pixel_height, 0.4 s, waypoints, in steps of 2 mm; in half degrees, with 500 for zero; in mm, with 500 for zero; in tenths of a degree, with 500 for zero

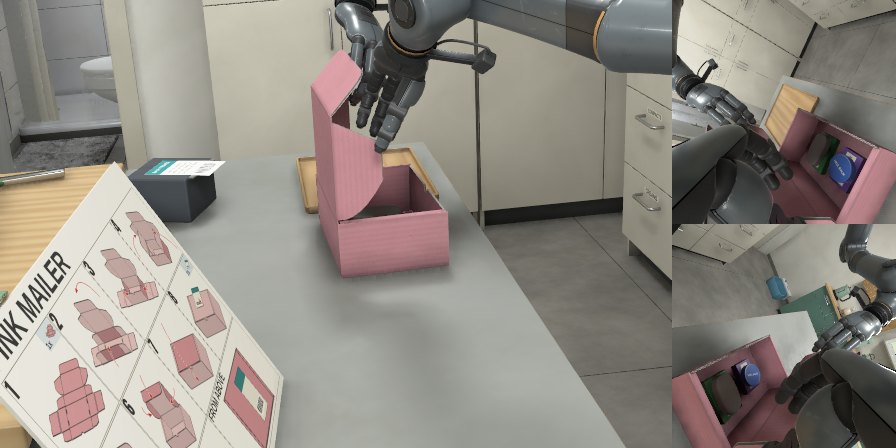R 4 344 1492, -37 91 -19, 40 -3 -92, 39, tips 17 19 124, 26 75 125, 6 75 124, -15 75 121. L 38 343 1251, -41 91 5, -9 1 -100, 39, tips 17 -19 124, 26 -75 125, 6 -75 124, -15 -75 121. Base. Camera 1321, -2 35 94, 100 7 0

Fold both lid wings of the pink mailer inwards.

R348074503488516469501t500499500i500500500m500500500r500500500 L381116503521484475501t500500499i500500500m500500500r500500500 B500500500
